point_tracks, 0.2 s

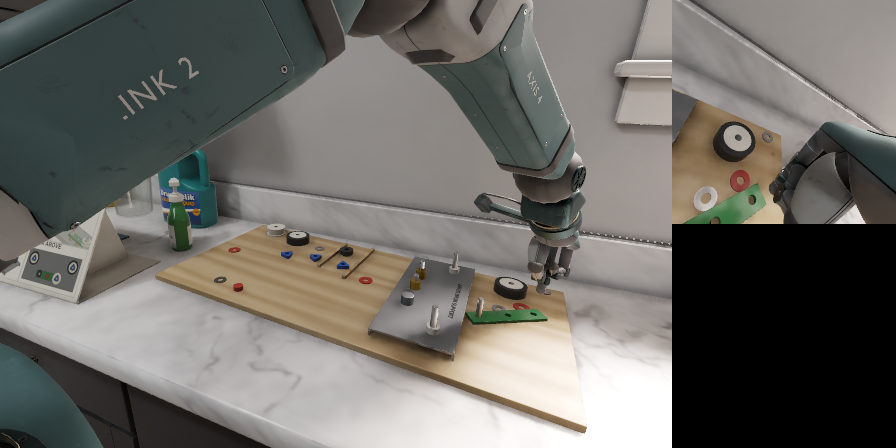R 346 106 599, -3 94 34, 81 -17 56, 0, tips 21 44 80, 17 48 124, 6 44 75. Base. Camera 362, 3 -94 -34
0: (559.1, 218.7, 0.558)
1: (538.7, 288.1, 0.593)
2: (544.6, 284.9, 0.604)
3: (0.021, 0.044, 0.080)
4: (0.017, 0.048, 0.124)
5: (0.006, 0.044, 0.075)
base: (0.000, 0.000, 0.000)

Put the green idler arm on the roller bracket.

0: (557.8, 224.4, 0.561)
1: (537.9, 293.1, 0.596)
2: (543.8, 289.7, 0.607)
4: (0.017, 0.048, 0.125)
5: (0.006, 0.043, 0.075)
